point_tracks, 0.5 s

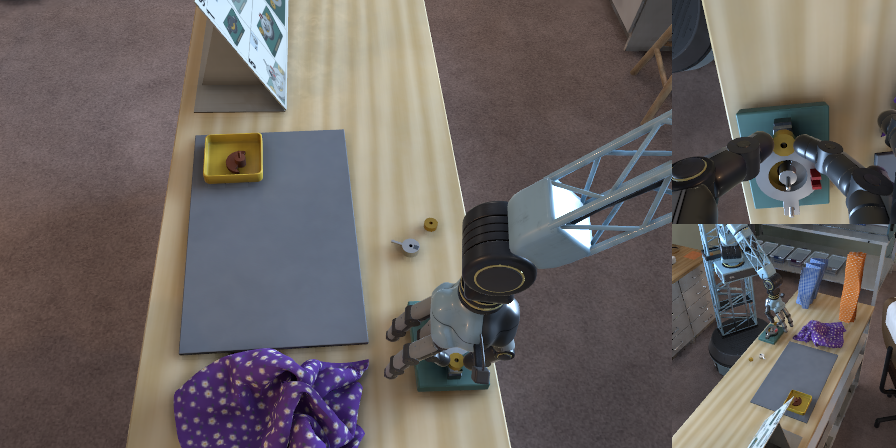R 179 195 961, -2 61 80, -99 -9 5, 18, tips 0 -22 176, 30 95 176, 0 19 178, -30 95 176. Camera 952, 2 -60 -80
0: (471.7, 316.0, 0.866)
1: (469.6, 357.6, 0.960)
2: (443.8, 355.0, 0.962)
3: (0.000, -0.022, 0.176)
4: (0.030, 0.095, 0.176)
5: (0.000, 0.019, 0.178)
6: (-0.030, 0.095, 0.176)

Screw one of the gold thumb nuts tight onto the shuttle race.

0: (471.9, 314.8, 0.867)
1: (461.9, 361.1, 0.957)
2: (451.9, 348.9, 0.968)
3: (0.000, -0.014, 0.173)
5: (0.000, 0.006, 0.173)
6: (-0.030, 0.096, 0.175)
